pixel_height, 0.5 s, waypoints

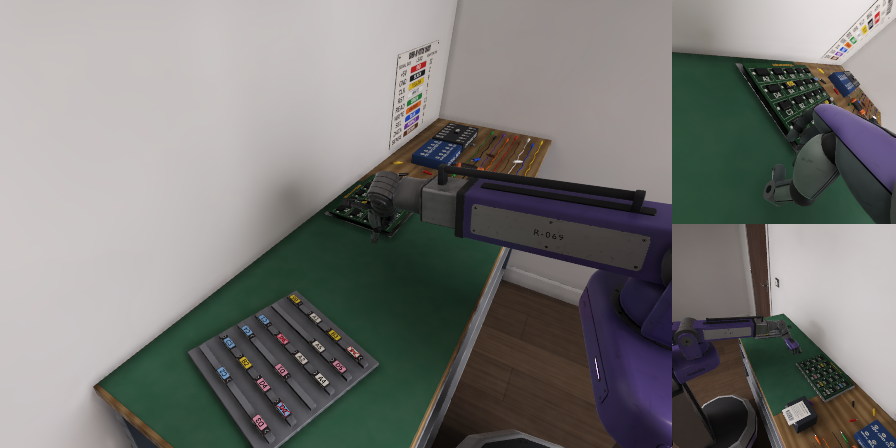R 115 610 868, 0 100 1, 13 -1 99, 18, tips 17 22 104, 17 74 105, 6 36 86, -9 31 78, -18 32 70. Base. Camera 654, 1 55 83, 100 -2 0

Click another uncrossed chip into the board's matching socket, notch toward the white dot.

R350266044499467498499t500500500i500500500m500500500r500500499l500501501 B501500500
